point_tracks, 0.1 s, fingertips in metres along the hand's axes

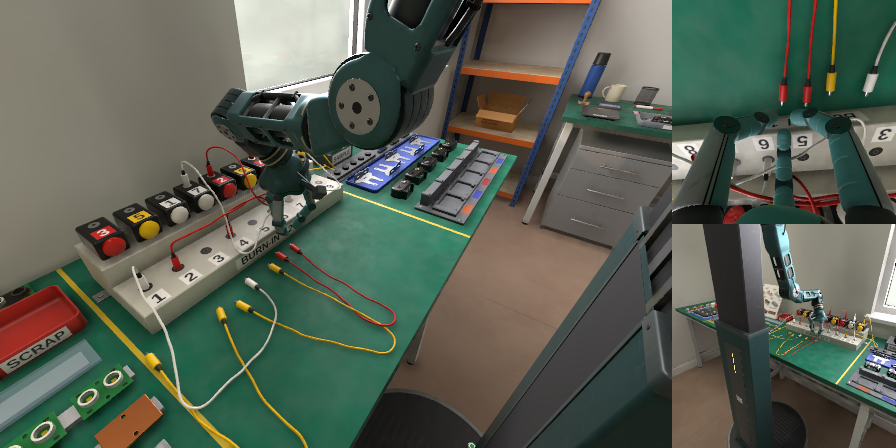R -103 0 651, -6 80 60, -95 14 -28, 19, tips 0 -18 152, 15 9 152, -15 9 153. Base. Camera 442, 2 -82 -58
0: (283.8, 172.5, 0.579)
1: (295.3, 221.8, 0.657)
2: (277.1, 224.5, 0.646)
3 thumb: (0.000, -0.018, 0.152)
4 index: (0.015, 0.009, 0.152)
5 middle: (-0.015, 0.009, 0.153)
base: (0.000, 0.000, 0.000)

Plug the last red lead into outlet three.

0: (284.2, 172.5, 0.578)
1: (295.4, 221.8, 0.656)
2: (277.3, 224.4, 0.645)
